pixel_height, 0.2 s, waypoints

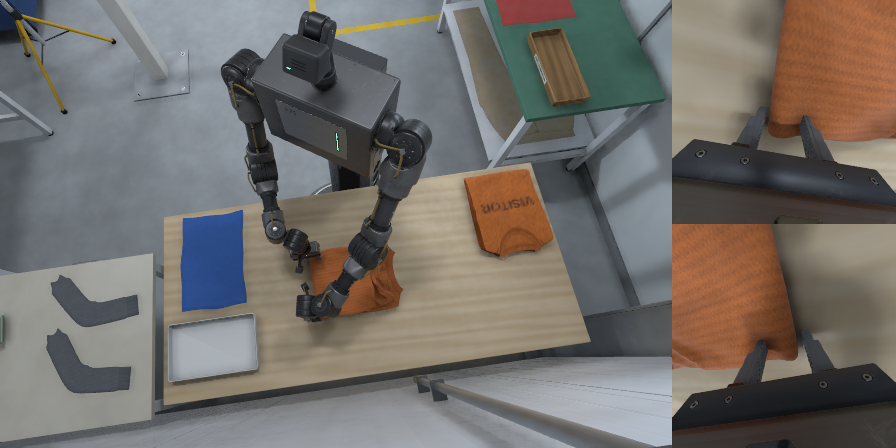R -171 1559 383, 19 98 -7, -97 18 -14, 49. L -129 1560 172, 17 99 3, 98 -17 14, 47. Base. Camera 1590, -5 95 32, 100 5 0

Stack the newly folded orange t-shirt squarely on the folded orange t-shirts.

R311258025500500500500 L321311024 B500500500
